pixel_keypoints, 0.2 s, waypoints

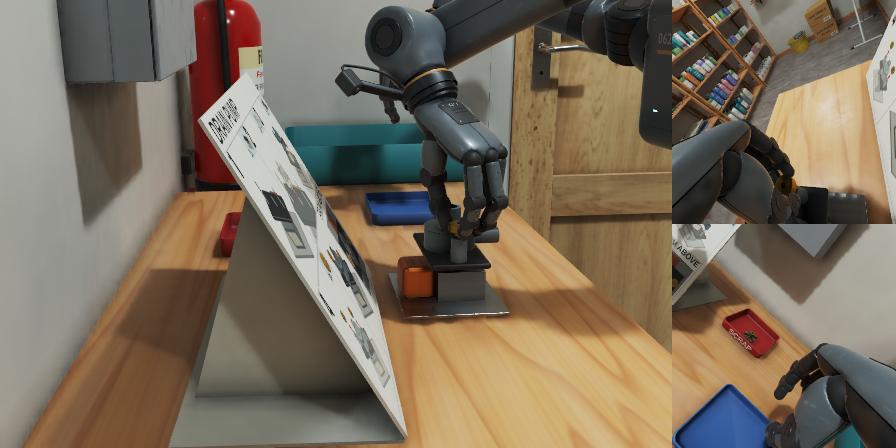R 114 -182 1289, 2 96 27, -98 7 -18, 14, tips 17 26 124, 25 67 125, 6 44 75, -13 40 66. L 135 -3 876, 2 96 27, -63 -20 75, 17, tips 17 -31 123, 25 -64 124, 6 -65 124, -13 -41 64. Camera 341, -2 -96 -27

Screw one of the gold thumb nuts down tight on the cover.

R567220501579332501557333500t500500500i500500500m500500499r500500500 L621333501612490497624497507t502484495i499511497m500511496r500500498
